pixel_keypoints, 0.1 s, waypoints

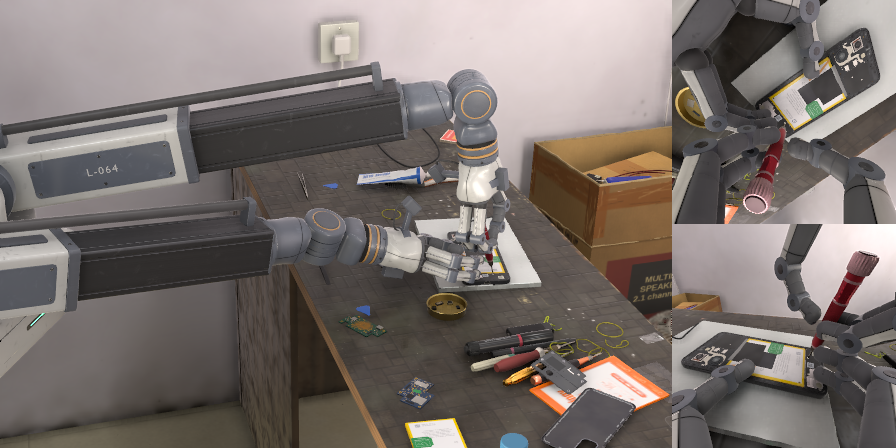R 205 54 1744, 94 14 31, 26 31 -91, 60, tips 0 -39 138, 12 38 139, -12 38 139. L 233 32 1702, 17 87 46, 54 -47 70, 5, tips 0 12 129, 12 -12 130, -12 -9 129. Camera 875, 1 -89 -46

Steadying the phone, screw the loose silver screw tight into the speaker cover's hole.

R559534501621537501639564499t500499500i500500500m500500500 L644426499656523500647538499t500500500i500499500m500495502
